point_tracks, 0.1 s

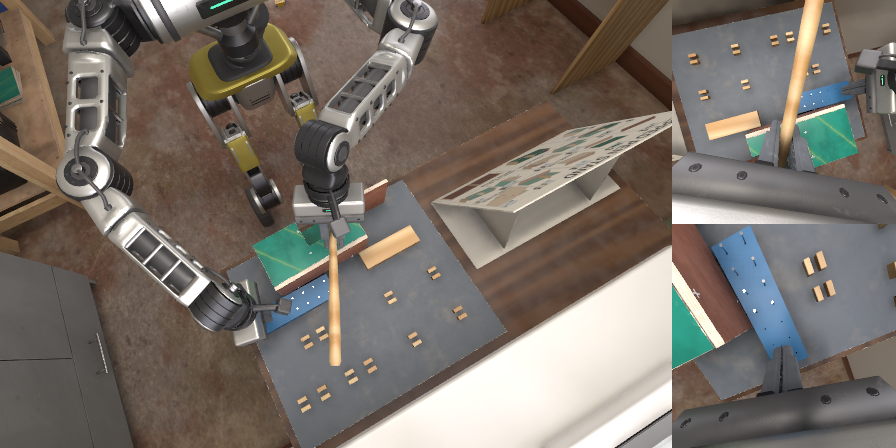R -149 197 733, 18 33 93, 29 88 -37, 1. L -4 30 627, 7 65 75, -100 4 6, 12. Base. Camera 806, -6 -34 -94
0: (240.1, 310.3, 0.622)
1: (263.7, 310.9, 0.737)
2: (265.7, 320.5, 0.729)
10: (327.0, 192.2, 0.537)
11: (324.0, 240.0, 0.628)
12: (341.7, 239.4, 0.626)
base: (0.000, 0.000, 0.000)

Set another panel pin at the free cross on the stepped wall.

0: (222.8, 310.8, 0.628)
1: (262.0, 310.3, 0.735)
2: (263.2, 319.7, 0.727)
10: (326.6, 191.8, 0.536)
11: (327.1, 239.7, 0.627)
12: (338.0, 239.3, 0.626)
